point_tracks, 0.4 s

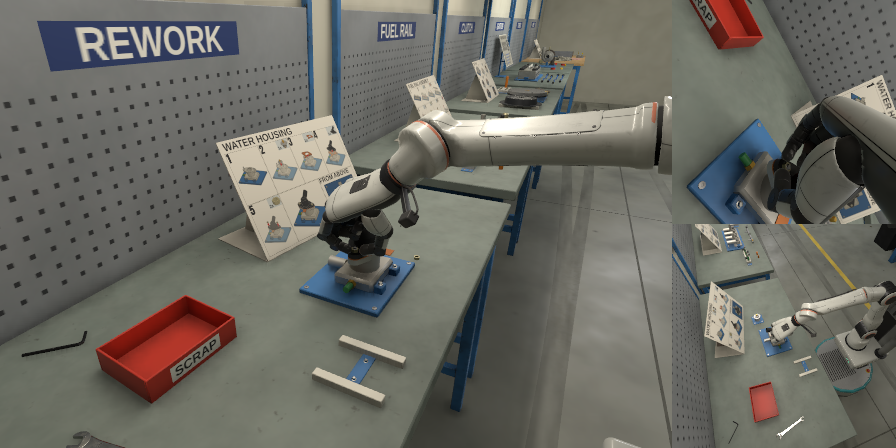R 43 57 857, 11 71 70, -95 -13 28, 4, tips 25 49 154, 25 87 157, 9 61 106, -14 57 94, -30 55 85. Base. Camera 1396, 0 -90 -43
0: (351.0, 208.0, 0.773)
1: (361.9, 252.4, 0.854)
2: (350.6, 250.7, 0.861)
3: (0.025, 0.049, 0.154)
4: (0.025, 0.087, 0.157)
5: (0.009, 0.061, 0.106)
6: (-0.014, 0.057, 0.094)
7: (-0.030, 0.055, 0.085)
base: (0.000, 0.000, 0.000)

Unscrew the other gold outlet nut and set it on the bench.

0: (345.0, 203.4, 0.792)
1: (355.9, 247.3, 0.873)
2: (345.6, 245.8, 0.879)
4: (0.025, 0.084, 0.157)
6: (-0.014, 0.057, 0.093)
base: (0.000, 0.000, 0.001)
